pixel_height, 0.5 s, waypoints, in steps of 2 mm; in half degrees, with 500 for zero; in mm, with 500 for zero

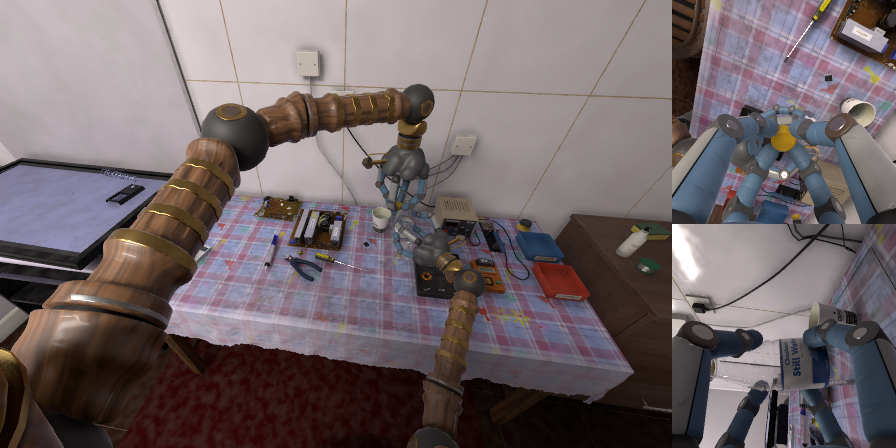R 249 621 705, -44 3 90, -53 80 -29, 74, tips 0 -47 178, 47 -4 177, -3 46 178, -46 5 178. L 186 477 646, 0 100 -2, -86 1 51, 26, tips 0 22 179, 23 0 179, 0 -23 178, -23 0 178. Camera 1533, 0 66 75, 100 0 0

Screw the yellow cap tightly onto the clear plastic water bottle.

R403239431496499514486t500512496i484503495m503481494r519495494 L410195527502479500486t500492496i488499494m500513493r511500495
